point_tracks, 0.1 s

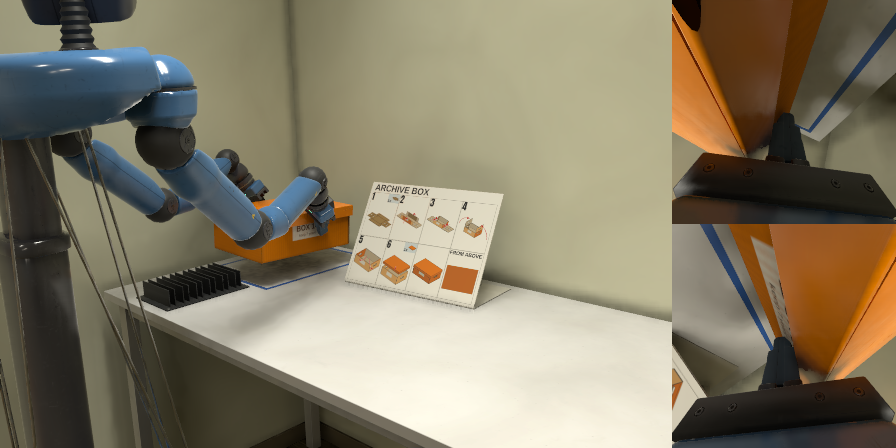R -40 17 2134, 10 61 79, -60 -59 53, 0. L -210 -24 2311, 57 76 31, -64 17 75, 0. Base. Camera 617, -5 -97 -22
0: (316.4, 203.1, 2.040)
1: (323.3, 230.7, 2.129)
2: (319.3, 226.6, 2.140)
10: (246.5, 186.0, 2.275)
11: (267.5, 215.9, 2.319)
12: (271.1, 214.8, 2.304)
base: (0.000, 0.000, 0.000)

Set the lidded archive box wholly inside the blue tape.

0: (314.4, 203.6, 2.071)
1: (320.3, 229.5, 2.164)
2: (316.3, 225.3, 2.174)
10: (250.9, 188.5, 2.292)
11: (272.9, 217.6, 2.334)
12: (276.3, 216.3, 2.319)
